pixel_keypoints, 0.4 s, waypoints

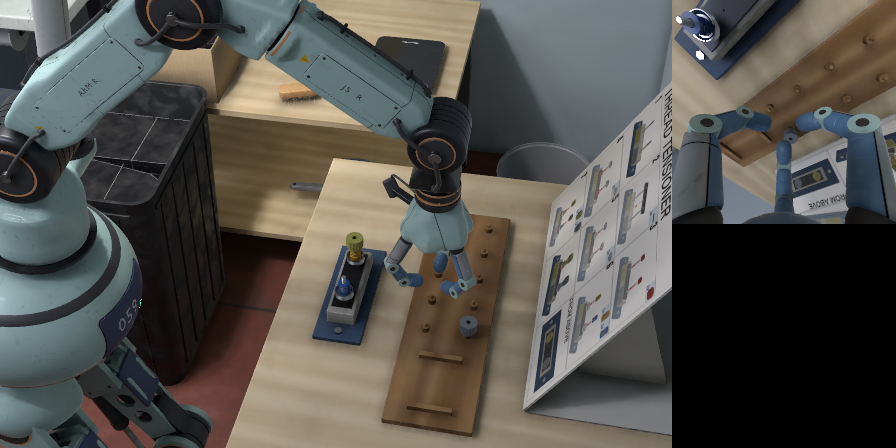R 136 79 1543, 3 75 66, 99 -14 11, 31, tips 0 -24 133, 20 12 133, -20 12 133. Base. Camera 1182, -4 -74 -67

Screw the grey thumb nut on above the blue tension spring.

R628523491613636484638603500t500500500i500500500m500500500 B500500500
